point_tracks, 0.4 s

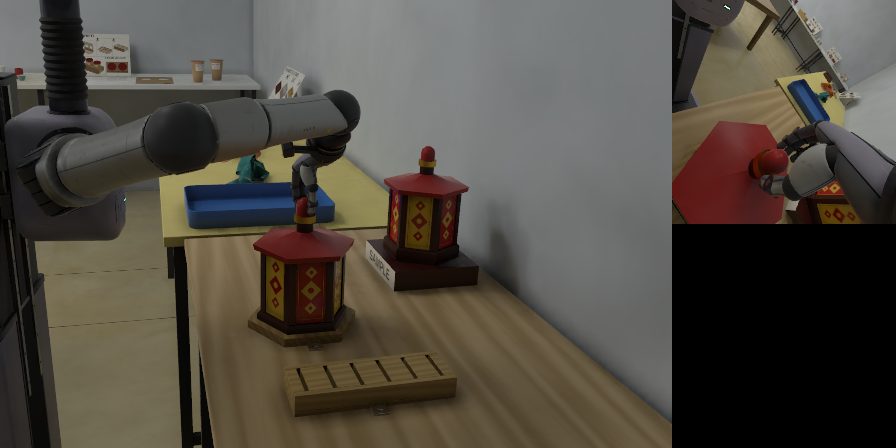R -54 -32 1177, -3 95 30, -42 -28 86, 38, tips 12 14 104, 17 64 106, 4 65 105, -11 65 103. Base. Camera 564, 4 -95 -31
0: (305.4, 136.7, 1.141)
1: (310.7, 209.1, 1.152)
2: (298.2, 200.4, 1.202)
3: (0.012, 0.014, 0.104)
4: (0.017, 0.064, 0.106)
5: (0.004, 0.065, 0.105)
6: (-0.011, 0.065, 0.103)
base: (0.000, 0.000, 0.000)

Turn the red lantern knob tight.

0: (305.1, 136.8, 1.141)
1: (316.2, 206.4, 1.169)
2: (292.0, 202.5, 1.188)
3: (0.012, 0.019, 0.104)
4: (0.018, 0.058, 0.106)
5: (0.004, 0.060, 0.105)
6: (-0.010, 0.059, 0.103)
